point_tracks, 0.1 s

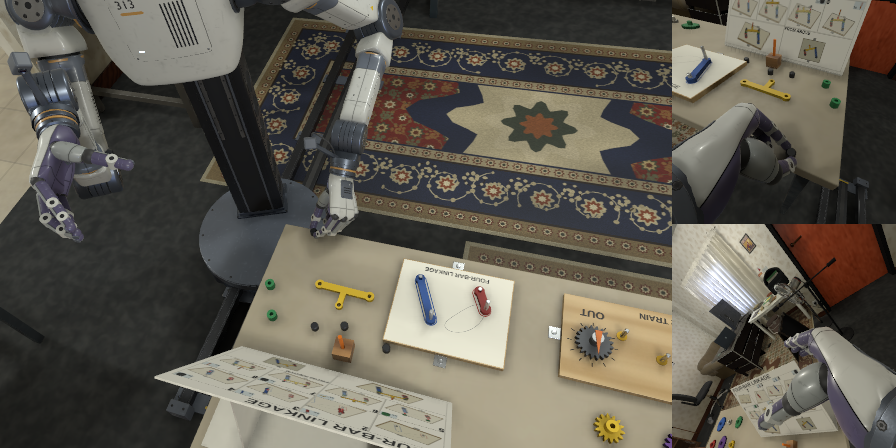R -335 -41 705, 87 46 -17, -49 78 -40, 96, tips 15 -12 123, 21 106 124, 4 106 125, -13 107 122, -28 104 102. L -44 15 1141, -52 67 52, -38 -73 56, 4, tips 15 -31 124, 16 -56 125, 7 -44 70, -10 -40 62, -21 -39 56. Base. Camera 949, -10 -57 -82
0: (31.3, 156.6, 0.725)
1: (124.0, 163.6, 0.728)
2: (68.3, 226.0, 0.682)
3: (0.015, -0.012, 0.123)
4: (0.021, 0.106, 0.124)
5: (0.004, 0.106, 0.125)
6: (-0.013, 0.107, 0.122)
7: (-0.028, 0.104, 0.102)
10: (343.6, 192.3, 1.078)
11: (313.7, 225.6, 1.148)
12: (317.5, 233.4, 1.134)
13: (0.015, -0.031, 0.124)
14: (0.016, -0.056, 0.125)
15: (0.007, -0.044, 0.070)
16: (-0.010, -0.040, 0.062)
17: (-0.021, -0.039, 0.056)
base: (0.000, 0.000, 0.000)

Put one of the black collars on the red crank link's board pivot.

0: (31.4, 156.7, 0.725)
1: (124.0, 163.7, 0.728)
2: (68.3, 226.0, 0.682)
10: (343.6, 192.4, 1.078)
11: (314.1, 226.3, 1.147)
12: (317.2, 232.8, 1.135)
13: (0.017, -0.048, 0.119)
14: (0.019, -0.040, 0.119)
15: (0.007, -0.044, 0.066)
16: (-0.010, -0.040, 0.059)
17: (-0.020, -0.040, 0.054)
